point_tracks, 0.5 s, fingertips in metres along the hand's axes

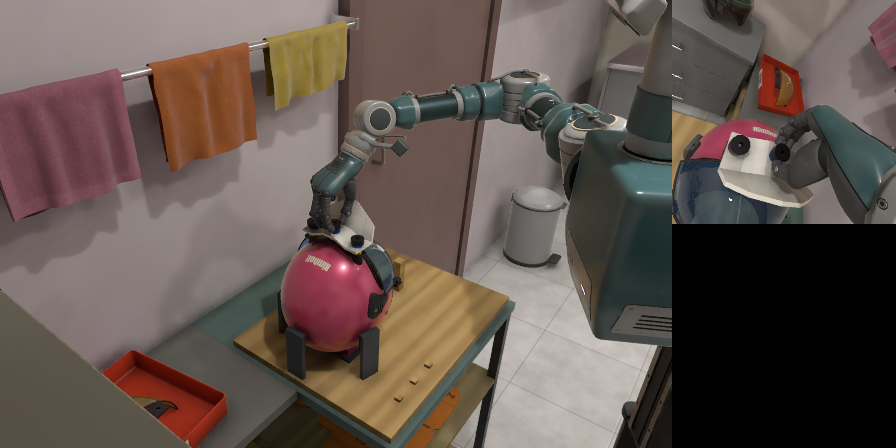R -1 -4 1100, 0 87 50, -81 29 -51, 19, tips 14 30 124, 23 64 125, 6 65 125, -10 42 56, -22 41 51. Base. Camera 1639, 0 -87 -50
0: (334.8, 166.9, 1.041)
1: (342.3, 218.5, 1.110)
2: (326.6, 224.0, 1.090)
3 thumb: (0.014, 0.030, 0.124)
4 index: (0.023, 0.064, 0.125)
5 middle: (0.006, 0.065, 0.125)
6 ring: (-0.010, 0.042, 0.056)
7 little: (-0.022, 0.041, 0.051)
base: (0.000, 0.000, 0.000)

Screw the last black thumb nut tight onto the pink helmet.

0: (334.7, 167.4, 1.039)
1: (340.3, 222.4, 1.096)
2: (328.6, 221.2, 1.100)
3 thumb: (0.016, 0.045, 0.119)
4 index: (0.022, 0.057, 0.123)
5 middle: (0.006, 0.055, 0.121)
6 ring: (-0.010, 0.042, 0.057)
7 little: (-0.021, 0.041, 0.051)
